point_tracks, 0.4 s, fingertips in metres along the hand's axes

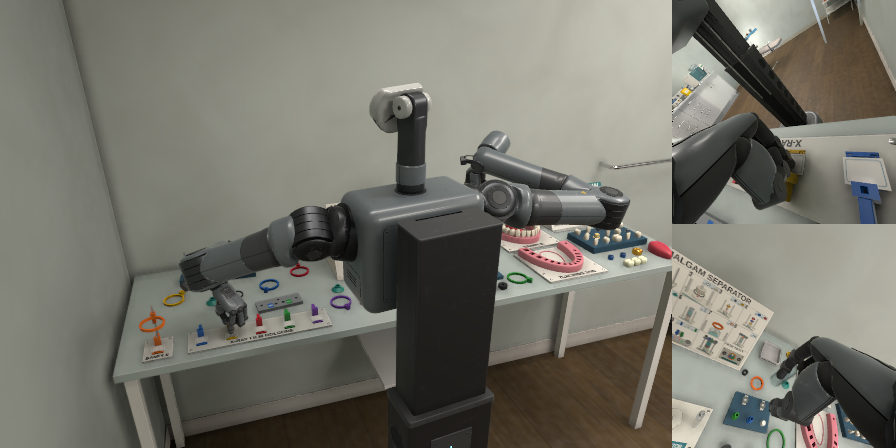R 449 -91 1601, 3 92 40, -2 -40 92, 17, tips 17 23 124, 26 69 125, 6 44 75, -13 40 67. L -318 323 1504, 4 92 39, -80 -21 57, 0, tips 24 -44 81, 23 -45 123, 6 -44 75, -13 -40 67. Base. Camera 1754, -4 -92 -40
0: (475.5, 159.7, 1.553)
1: (473.9, 197.2, 1.584)
2: (470.8, 193.3, 1.617)
3 thumb: (0.017, 0.023, 0.124)
4 index: (0.026, 0.069, 0.125)
5 middle: (0.006, 0.044, 0.075)
6 ring: (-0.013, 0.040, 0.067)
10: (226.5, 294.4, 1.457)
11: (229.2, 327.0, 1.509)
12: (233.6, 329.2, 1.498)
13 thumb: (0.024, -0.044, 0.081)
14 index: (0.023, -0.045, 0.123)
15 middle: (0.006, -0.044, 0.075)
16 ring: (-0.013, -0.040, 0.067)
base: (0.000, 0.000, 0.000)

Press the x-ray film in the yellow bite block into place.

0: (473.8, 159.6, 1.556)
1: (472.4, 197.1, 1.587)
2: (469.4, 193.3, 1.620)
4 index: (0.026, 0.068, 0.125)
6 ring: (-0.013, 0.040, 0.066)
10: (226.6, 299.7, 1.464)
11: (229.4, 331.9, 1.517)
12: (233.8, 334.1, 1.506)
13 thumb: (0.024, -0.044, 0.080)
14 index: (0.023, -0.048, 0.124)
